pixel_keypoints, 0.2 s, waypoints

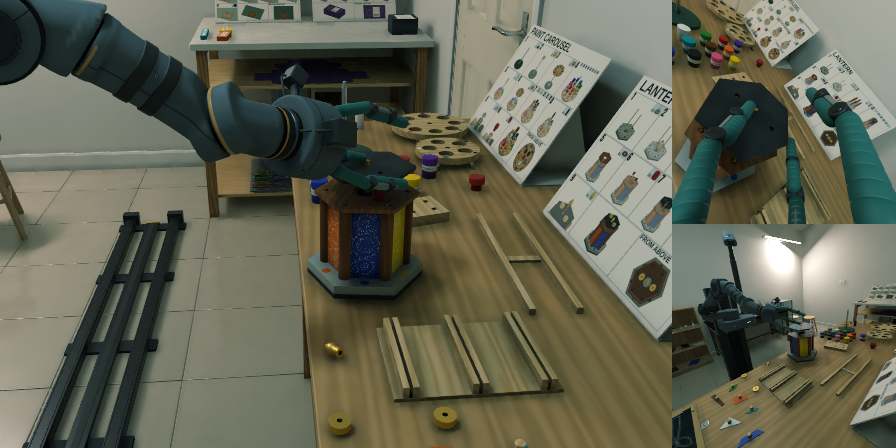R 72 -100 963, 68 4 74, 38 -88 -30, 85. Base. Camera 1360, 0 -90 -43

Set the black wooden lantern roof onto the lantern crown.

R492384503535446501562353503 B500500500
